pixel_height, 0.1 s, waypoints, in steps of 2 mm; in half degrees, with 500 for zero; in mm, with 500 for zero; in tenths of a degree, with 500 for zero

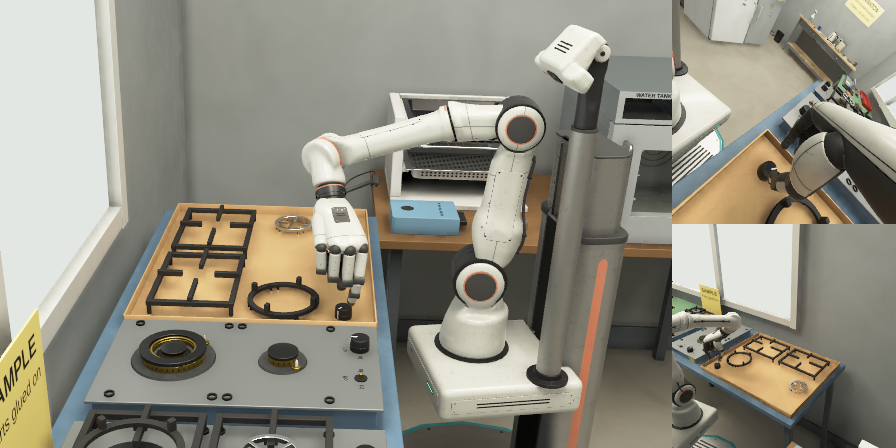R 51 800 1598, -1 100 -3, 28 -2 -96, 29, tips 21 31 176, 21 102 178, 9 62 105, -14 57 94, -30 56 85. Base. Camera 1676, 1 38 93, 100 -3 0

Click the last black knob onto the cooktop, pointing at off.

R345303419503501499501t500500500i500500500m500500500r500500500l500500500 B500501500
